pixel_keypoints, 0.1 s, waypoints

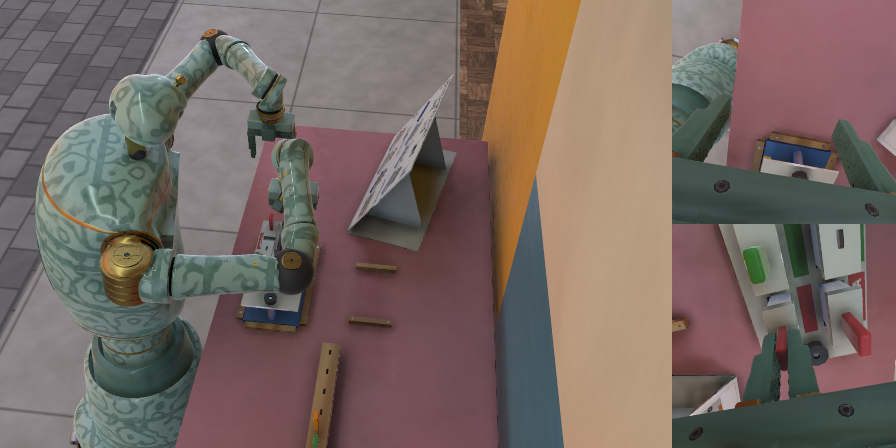R -98 -2 1818, -1 70 71, -99 -10 8, 8. L -162 -179 1947, -2 70 71, 99 10 -8, 90. Base. Camera 2244, 1 -71 -71

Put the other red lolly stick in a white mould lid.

R458443501467499500450496501 L434338500457397500416391500 B500500500
